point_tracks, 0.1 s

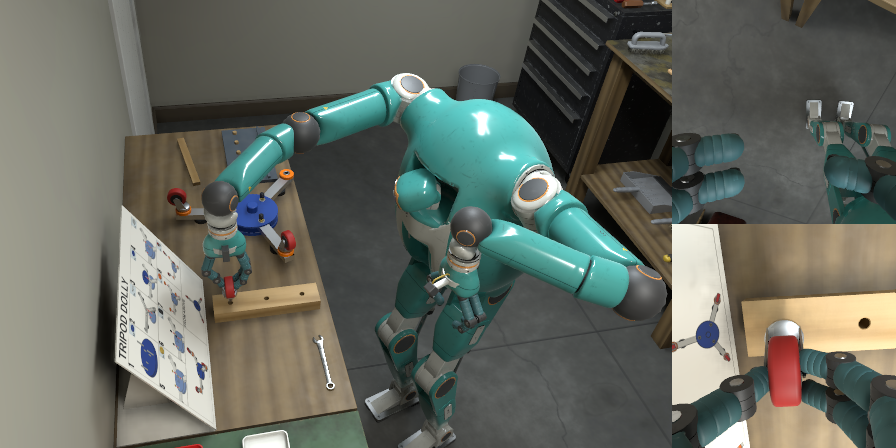R -242 127 1462, -3 76 65, 98 -11 18, 14, tips 0 -15 145, 12 16 146, -12 16 146. L 226 180 1298, -5 75 66, -54 -58 62, 46, tips 0 32 129, 12 -31 130, -12 -31 130. Base. Camera 1187, 5 -75 -66
0: (223.2, 240.0, 1.384)
1: (219.6, 280.7, 1.459)
2: (235.0, 278.8, 1.465)
3: (0.000, -0.015, 0.145)
4: (0.012, 0.016, 0.146)
5: (-0.012, 0.016, 0.146)
10: (458.8, 271.4, 1.218)
11: (438.0, 302.7, 1.318)
12: (459.3, 324.7, 1.277)
13: (0.000, 0.032, 0.129)
14: (0.012, -0.031, 0.130)
15: (-0.012, -0.031, 0.130)
base: (0.000, 0.000, 0.000)

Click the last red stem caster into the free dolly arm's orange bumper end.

0: (222.4, 224.4, 1.358)
1: (222.1, 266.3, 1.434)
2: (231.3, 265.1, 1.438)
3: (0.000, 0.009, 0.133)
4: (0.012, -0.003, 0.138)
5: (-0.012, -0.004, 0.139)
10: (458.9, 271.6, 1.218)
11: (438.1, 302.8, 1.318)
12: (459.3, 324.8, 1.277)
13: (0.000, 0.032, 0.130)
